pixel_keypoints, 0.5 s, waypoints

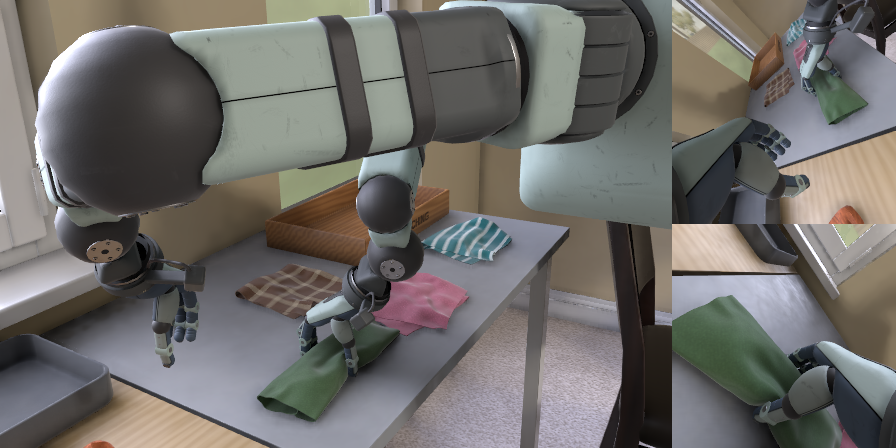R -8 192 882, 4 94 34, -85 -14 50, 61, tips 12 4 106, 17 76 107, 3 79 105, -11 79 102. L -177 134 707, 5 95 32, -14 33 -94, 40, tips 12 -13 104, 18 -66 105, 3 -65 106, -10 -66 102. Base. Camera 1223, -4 -94 -33

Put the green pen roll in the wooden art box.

R488586503510710509473693498t501514499i500493500m500497500r500496500 L328527500331700497352657503t500500500i500500500m500500500r500500500 B500500500
